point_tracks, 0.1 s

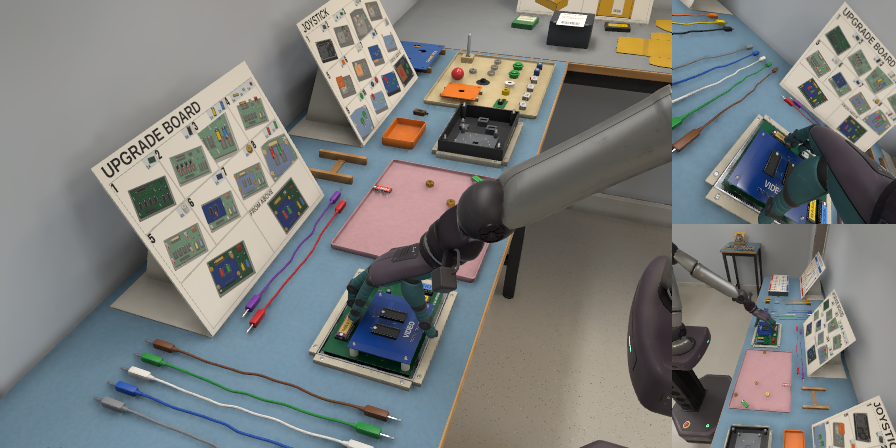R 81 140 931, 3 82 58, -93 -19 32, 96, tips 15 -11 123, 21 105 124, 4 106 125, -13 106 122, -28 103 103. Base. Camera 693, -3 -82 -57
0: (393.4, 254.1, 0.862)
1: (430.6, 329.6, 0.913)
2: (353.8, 310.2, 0.950)
3: (0.015, -0.011, 0.123)
4: (0.021, 0.105, 0.124)
5: (0.004, 0.106, 0.125)
6: (-0.013, 0.106, 0.122)
7: (-0.028, 0.103, 0.103)
base: (0.000, 0.000, 0.000)

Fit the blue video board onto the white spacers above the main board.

0: (393.5, 251.1, 0.859)
1: (430.9, 326.9, 0.910)
2: (353.8, 307.6, 0.947)
4: (0.021, 0.105, 0.125)
5: (0.005, 0.106, 0.125)
6: (-0.013, 0.105, 0.122)
7: (-0.029, 0.103, 0.103)
